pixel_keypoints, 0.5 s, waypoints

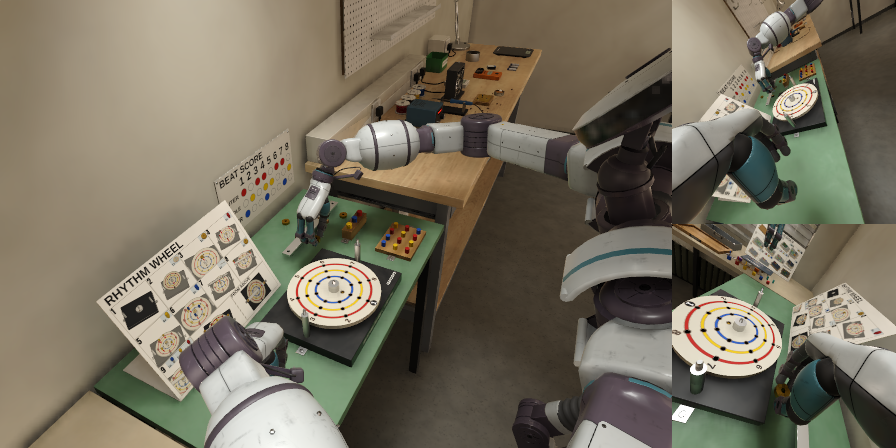R -61 36 1331, 3 80 60, -61 49 -62, 18, tips 21 39 153, 34 78 154, 9 77 154. L -120 286 812, 2 80 60, -5 60 -80, 42, tips 22 -27 153, 34 -89 154, 9 -89 154. Base. Camera 923, -4 -80 -60

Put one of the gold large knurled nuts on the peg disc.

R489498407492546411491553413t501515496i499492498m500493497 L427667499432752500437708500t500500500i500500500m500499500 B500500500
